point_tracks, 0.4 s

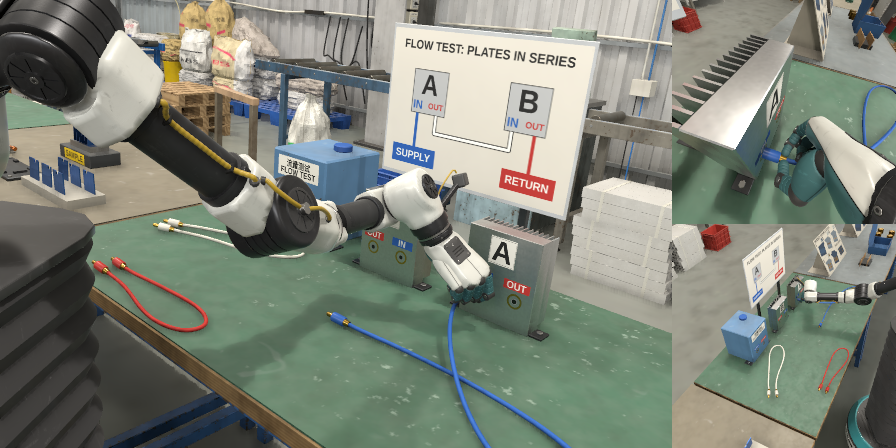R 234 129 1146, 14 72 68, 67 43 -60, 0, tips 17 36 107, 19 55 109, 7 45 62, -10 43 56, -22 42 51. Base. Camera 1347, 7 -94 -33
0: (467.6, 248.7, 1.064)
1: (463.0, 293.0, 1.152)
2: (472.0, 298.6, 1.140)
3: (0.017, 0.036, 0.107)
4: (0.019, 0.055, 0.109)
5: (0.007, 0.045, 0.062)
6: (-0.010, 0.043, 0.056)
7: (-0.022, 0.042, 0.051)
base: (0.000, 0.000, 0.000)

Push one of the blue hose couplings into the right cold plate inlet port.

0: (468.6, 247.5, 1.067)
1: (464.1, 290.8, 1.156)
2: (473.2, 296.5, 1.144)
3: (0.018, 0.048, 0.100)
4: (0.021, 0.042, 0.101)
7: (-0.021, 0.041, 0.051)
